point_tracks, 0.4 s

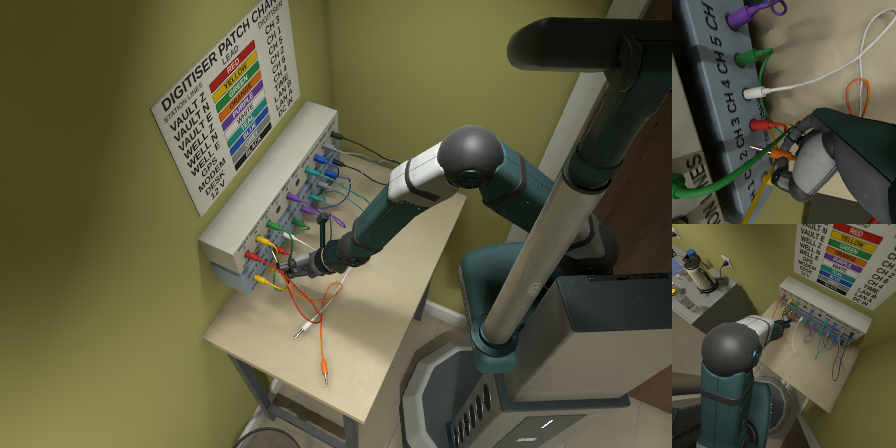R -144 111 1177, -98 18 12, 17 32 93, 1, tips 15 35 106, 19 56 108, 6 45 63. Base. Camera 2004, -4 -57 -82
0: (323.8, 260.7, 1.163)
1: (273.8, 268.1, 1.167)
2: (276.3, 270.1, 1.187)
3: (0.015, 0.035, 0.106)
4: (0.019, 0.056, 0.108)
5: (0.006, 0.045, 0.063)
base: (0.000, 0.000, 0.000)

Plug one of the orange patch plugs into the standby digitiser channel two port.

0: (326.1, 261.4, 1.161)
1: (276.0, 269.2, 1.165)
2: (278.4, 271.1, 1.184)
3: (0.020, 0.052, 0.096)
4: (0.022, 0.040, 0.098)
5: (0.006, 0.045, 0.064)
